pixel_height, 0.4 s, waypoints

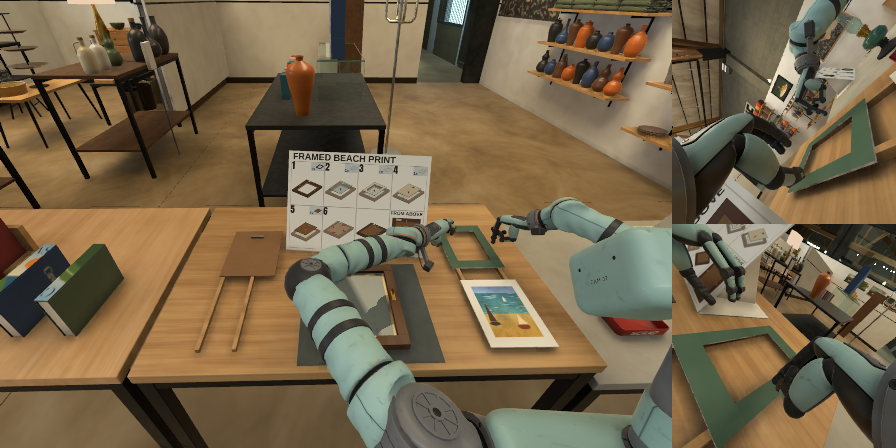R 476 581 713, -30 96 0, -41 -13 90, 0, tips 18 37 68, 15 40 104, 5 37 62. L 320 559 701, 49 75 45, -65 65 -38, 30, tips 13 -18 104, 18 -61 105, 4 -60 105. Base. Camera 632, 0 59 81, 100 -1 0

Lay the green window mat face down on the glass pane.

R492237038504504499500t501500500i500501500m500500500 L446239054528526503501t500500500i500500500m500500499 B500500500
